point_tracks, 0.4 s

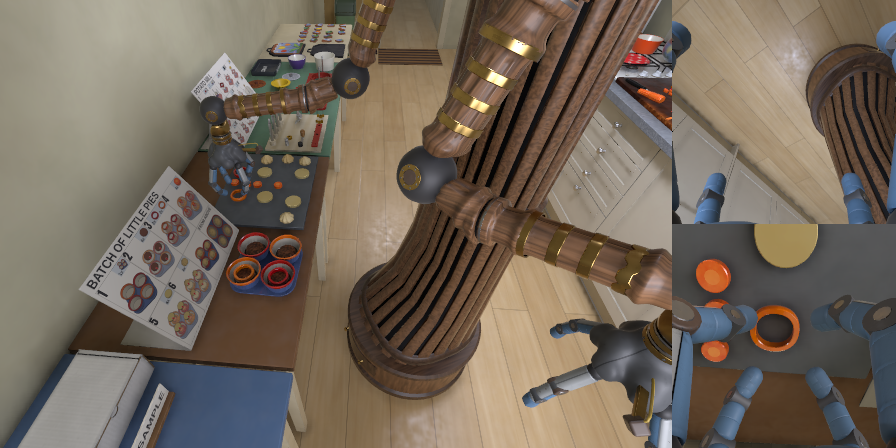R -359 -140 1205, 2 70 71, -69 52 -50, 72, tips 0 -46 179, 45 0 179, 0 46 179, -45 0 179. L 439 286 573, 1 70 72, -100 8 -6, 195, tips 0 110 179, 110 0 179, 0 -110 179, -110 0 179. Base. Camera 841, -1 -70 -72
0: (226.5, 155.6, 1.120)
1: (245.4, 178.1, 1.228)
2: (223.8, 190.0, 1.182)
3: (0.000, -0.046, 0.179)
4: (0.045, 0.000, 0.179)
5: (0.000, 0.046, 0.179)
6: (-0.045, 0.000, 0.179)
10: (637.4, 363.3, 0.487)
11: (532.0, 398.0, 0.567)
12: (652.4, 384.6, 0.580)
13: (0.000, 0.110, 0.179)
14: (0.110, 0.000, 0.179)
15: (0.000, -0.110, 0.179)
16: (-0.110, 0.000, 0.179)
base: (0.000, 0.000, 0.000)

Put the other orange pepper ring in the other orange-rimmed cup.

0: (225.9, 154.5, 1.129)
1: (244.8, 176.8, 1.238)
2: (222.9, 188.4, 1.193)
3: (0.000, -0.045, 0.179)
10: (637.5, 363.1, 0.487)
11: (532.2, 397.9, 0.567)
12: (652.6, 384.5, 0.580)
